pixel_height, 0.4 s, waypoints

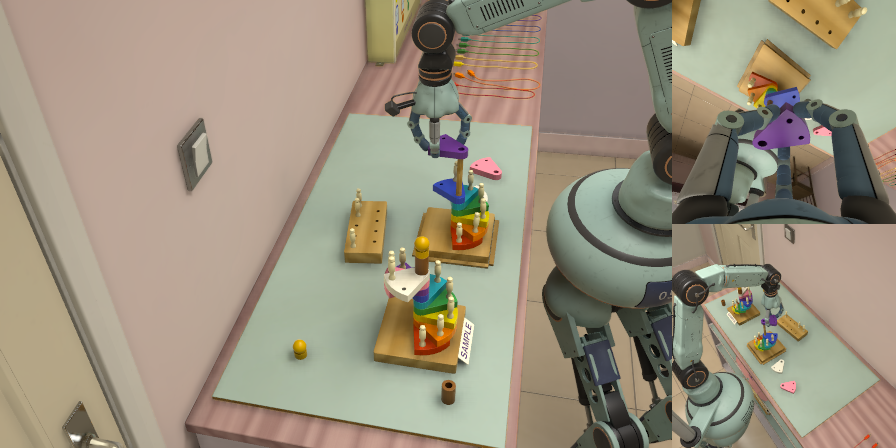R 146 742 1169, 3 100 2, 14 -3 99, 43, tips 0 -14 146, 18 11 146, -47 27 146. Base. Camera 978, -4 62 79, 100 7 0

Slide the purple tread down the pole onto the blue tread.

R434163197500500500485t499514493i479490488m527485495
